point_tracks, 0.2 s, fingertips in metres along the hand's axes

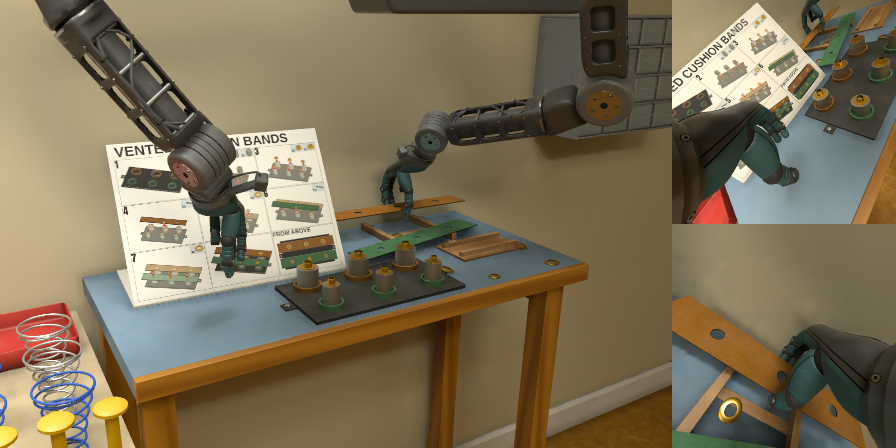R 147 -42 1557, 0 94 33, -49 -29 82, 54, tips 15 10 125, 24 80 126, 6 79 126, -10 40 61. L -169 61 1072, 1 95 31, 0 31 -95, 51, tips 15 -14 125, 24 -80 125, 7 -80 125, -10 -40 66. Base. Camera 500, 0 -95 -31
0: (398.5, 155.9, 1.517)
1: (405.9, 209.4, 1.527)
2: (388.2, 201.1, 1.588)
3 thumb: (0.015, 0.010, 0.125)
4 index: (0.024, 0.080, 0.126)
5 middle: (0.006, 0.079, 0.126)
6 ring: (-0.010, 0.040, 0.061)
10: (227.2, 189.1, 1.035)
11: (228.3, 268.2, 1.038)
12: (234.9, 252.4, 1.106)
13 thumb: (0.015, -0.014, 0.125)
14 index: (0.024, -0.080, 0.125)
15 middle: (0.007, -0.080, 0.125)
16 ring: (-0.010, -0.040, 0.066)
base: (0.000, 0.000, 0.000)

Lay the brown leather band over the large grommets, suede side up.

0: (397.9, 153.6, 1.518)
1: (403.4, 206.3, 1.534)
2: (389.3, 199.7, 1.582)
3 thumb: (0.015, 0.016, 0.124)
4 index: (0.024, 0.079, 0.126)
5 middle: (0.006, 0.079, 0.125)
10: (226.9, 188.9, 1.036)
11: (228.0, 267.9, 1.039)
12: (234.6, 252.2, 1.106)
13 thumb: (0.015, -0.013, 0.125)
16 ring: (-0.010, -0.040, 0.065)
